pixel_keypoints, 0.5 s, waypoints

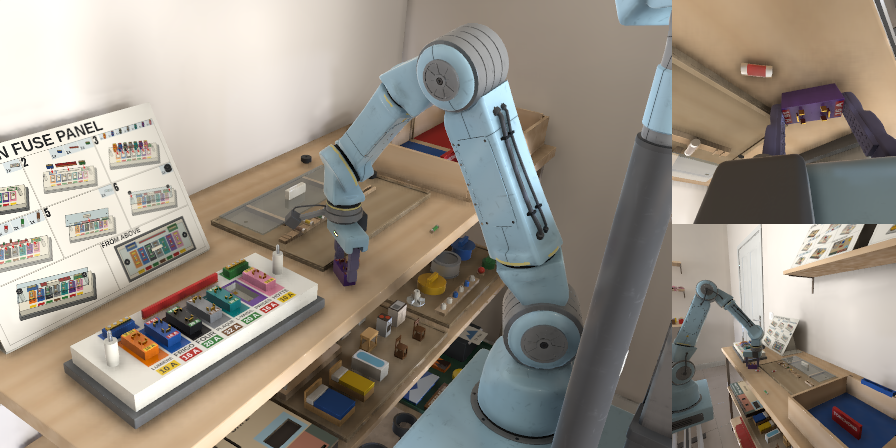R 8 65 1272, -5 89 46, 35 45 -82, 55. Base. Camera 677, 5 -88 -47

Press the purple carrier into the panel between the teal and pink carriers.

R497406453486487453500511459 B500500500
